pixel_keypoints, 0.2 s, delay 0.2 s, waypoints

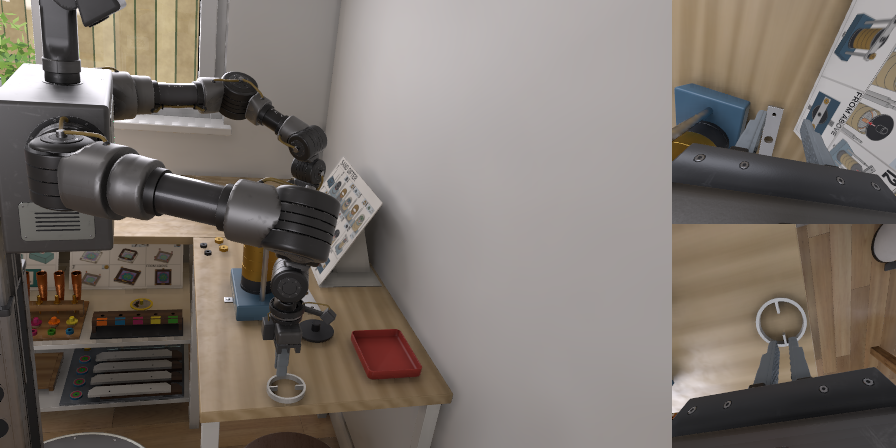R -114 294 1153, -12 91 39, 24 41 -88, 15. L -101 40 1601, -13 91 39, 93 -3 37, 48. Base. Camera 1556, 13 -91 -39

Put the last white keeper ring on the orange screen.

R448644503442709503445726503 L468461500475519500453520500 B500500500
